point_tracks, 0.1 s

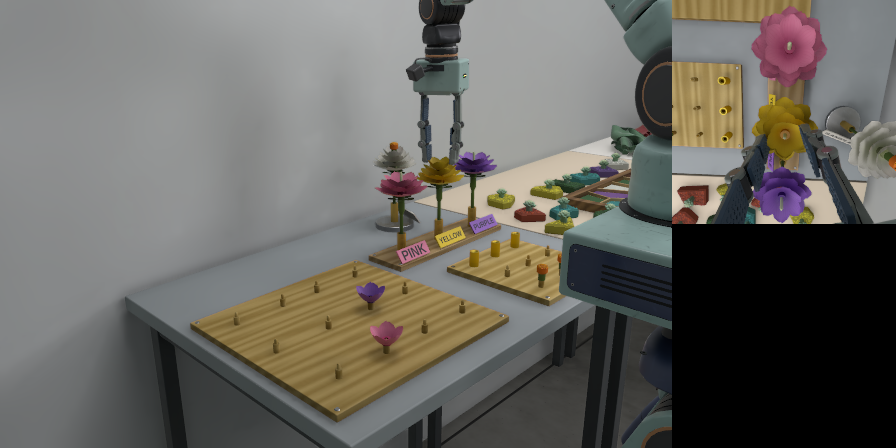R 211 -146 1306, 4 95 32, -86 -13 49, 45. Base. Camera 475, -4 -95 -32
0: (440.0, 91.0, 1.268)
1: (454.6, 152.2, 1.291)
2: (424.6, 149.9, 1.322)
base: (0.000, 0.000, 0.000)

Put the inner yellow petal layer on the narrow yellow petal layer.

0: (439.8, 92.3, 1.269)
1: (453.5, 153.3, 1.292)
2: (425.2, 151.2, 1.322)
